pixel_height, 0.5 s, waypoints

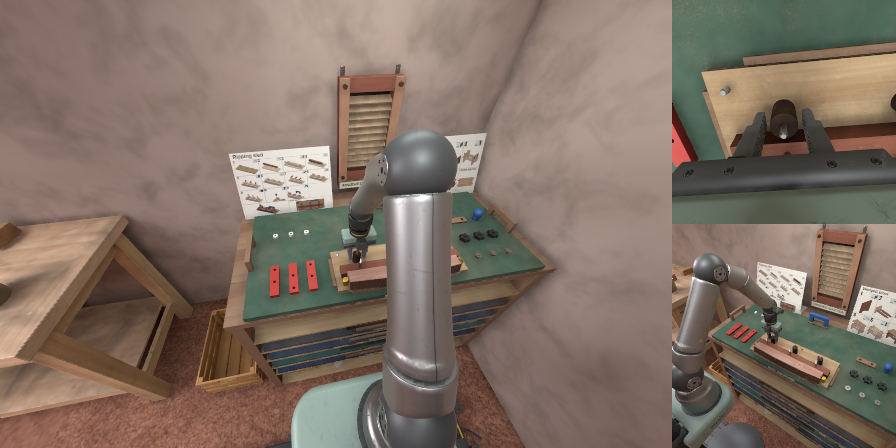R 76 644 514, 0 100 0, 98 0 18, 41. Base. Camera 718, 0 69 72, 100 0 0

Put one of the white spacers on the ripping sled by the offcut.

R346234147500500500500 B500500500
